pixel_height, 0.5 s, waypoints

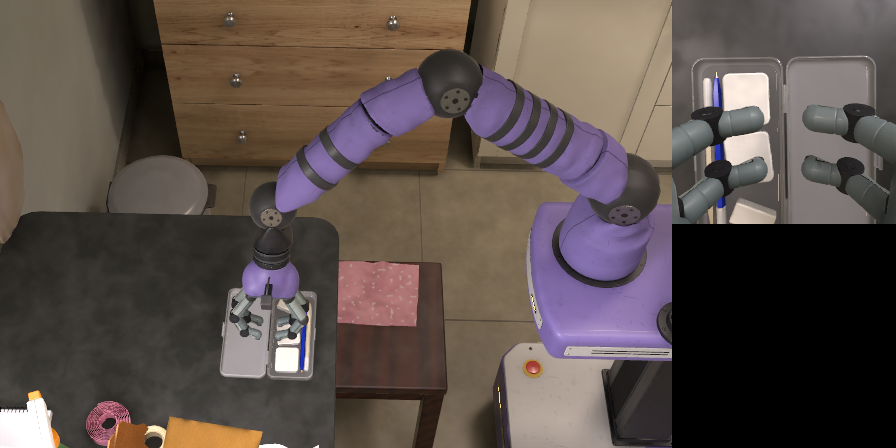R -102 1467 820, -5 92 -38, -100 -5 3, 21, tips 18 -19 131, 18 19 131, -18 19 131, -18 -19 130. Camera 1521, 1 81 58, 100 -1 0

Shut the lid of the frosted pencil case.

R226329058504500501501t500500500i500500500m500500500r500500500
